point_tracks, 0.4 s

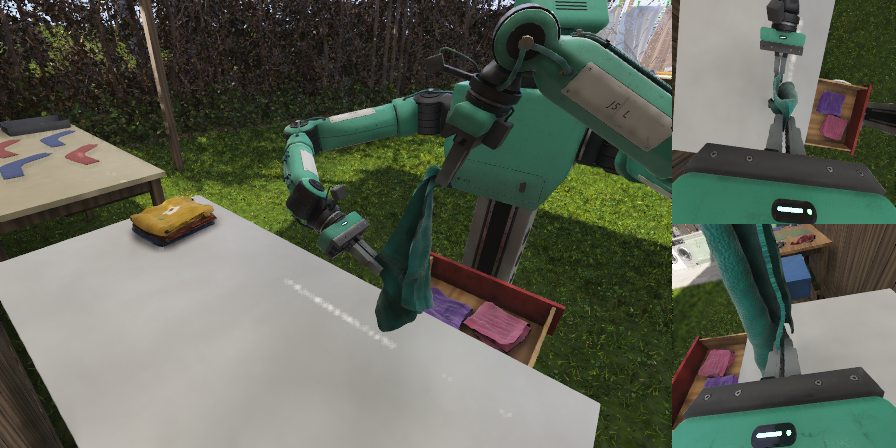R 84 85 700, 71 66 -24, -60 39 -70, 3. L 177 -77 560, -26 73 63, 63 -36 68, 6. Base. Camera 1461, 3 -87 -49
0: (334.5, 225.7, 0.729)
1: (379.6, 262.8, 0.708)
2: (373.6, 268.2, 0.692)
10: (484.7, 104.9, 0.484)
11: (448.4, 173.3, 0.569)
12: (441.8, 177.6, 0.551)
base: (0.000, 0.000, 0.000)

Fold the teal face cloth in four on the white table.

0: (343.2, 200.2, 0.733)
1: (379.9, 244.2, 0.731)
2: (374.8, 248.3, 0.717)
10: (505.8, 121.3, 0.499)
11: (467.0, 184.8, 0.585)
12: (460.6, 189.6, 0.567)
